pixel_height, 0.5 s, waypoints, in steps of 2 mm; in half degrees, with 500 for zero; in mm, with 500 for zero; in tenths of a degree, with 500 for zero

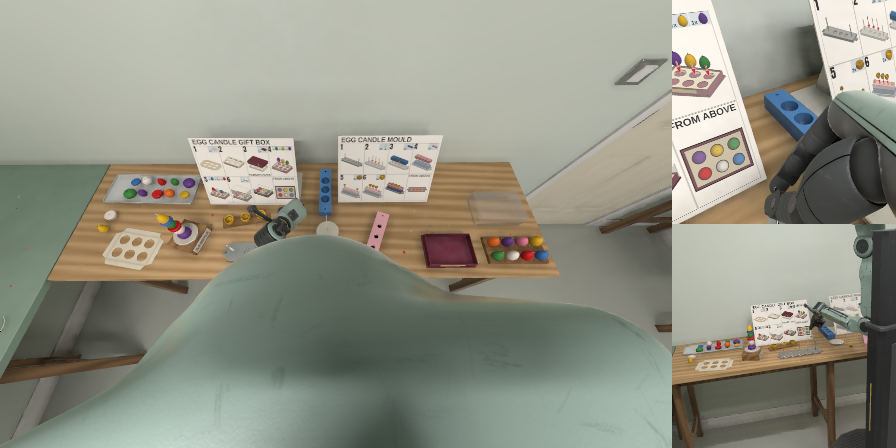R -199 788 448, -37 82 43, 75 0 66, 0, tips 20 46 149, 22 65 151, 8 53 85, -14 49 76. Base. Camera 1714, 0 90 44, 100 0 0

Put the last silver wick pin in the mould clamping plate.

R262215479500437501501t501503499i500497499m500500500r500500500 B500500500
